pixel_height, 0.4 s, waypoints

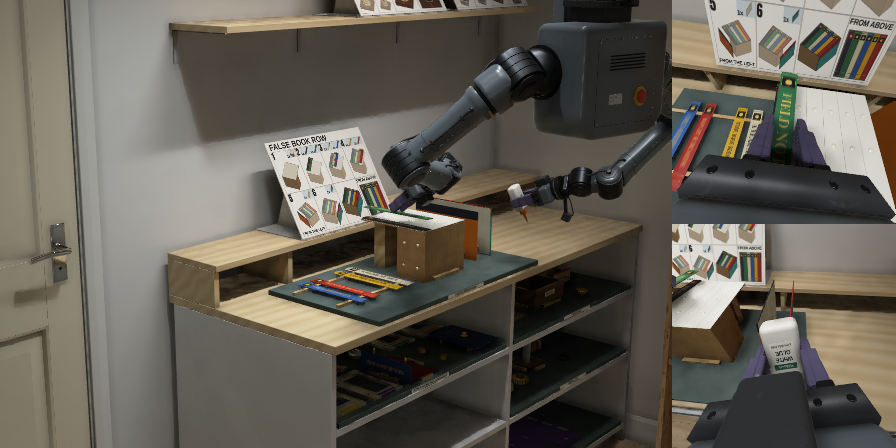R 545 703 3110, -76 37 54, 52 -16 84, 43. L 178 695 2987, -60 63 48, 67 7 74, 30. Base. Camera 911, 0 24 97, 100 0 0

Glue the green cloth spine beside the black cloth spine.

R518199208500500500496 L403211195500500500497
